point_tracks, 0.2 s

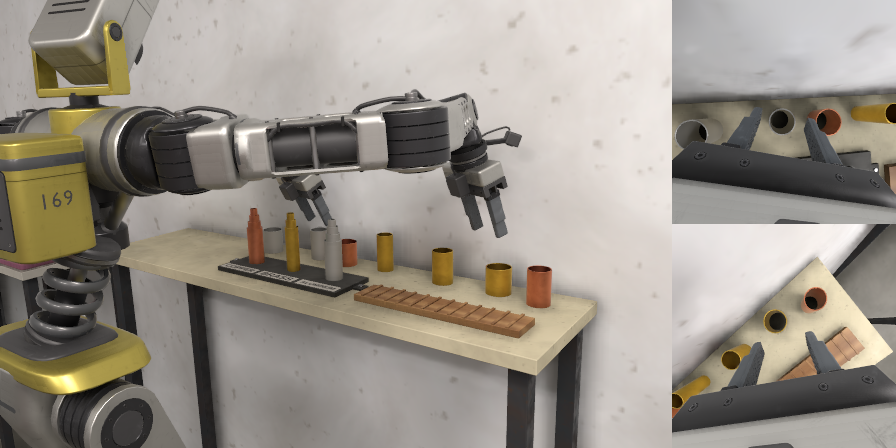R 268 3 1087, 34 88 32, 39 18 -90, 59. L -40 -16 1399, 40 79 46, 59 16 -79, 60. Base. Camera 393, -4 -97 -22
0: (468.9, 162.6, 1.048)
1: (473.6, 220.9, 1.122)
2: (501.1, 229.0, 1.051)
10: (294.5, 172.2, 1.344)
11: (327.5, 218.7, 1.367)
12: (307.5, 213.4, 1.431)
base: (0.000, 0.000, 0.000)

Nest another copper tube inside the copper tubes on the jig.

0: (497.9, 174.2, 1.031)
1: (504.4, 231.5, 1.105)
2: (532.0, 241.1, 1.032)
10: (294.4, 172.0, 1.344)
11: (327.4, 218.5, 1.368)
12: (307.4, 213.3, 1.431)
